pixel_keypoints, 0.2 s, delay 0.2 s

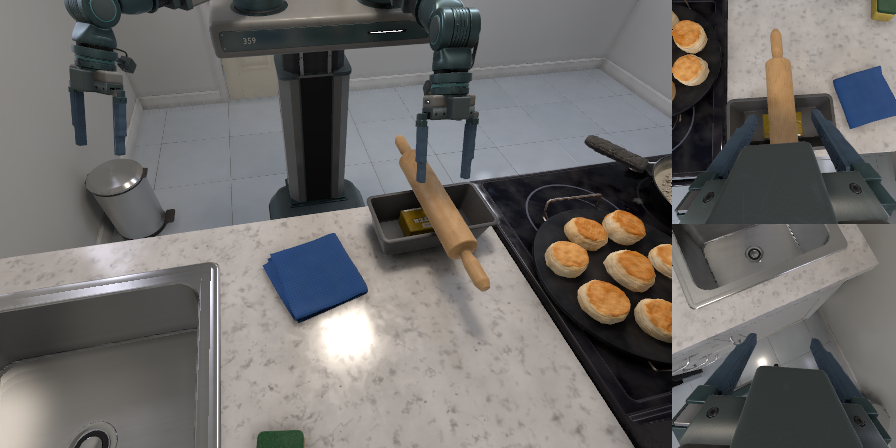R -462 -157 698, -18 92 35, -95 -25 18, 80. L 200 -93 661, 3 95 33, -97 11 -23, 80. Camera 607, 2 -65 -76

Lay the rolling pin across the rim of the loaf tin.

R262283500286388500244372500 L619313521
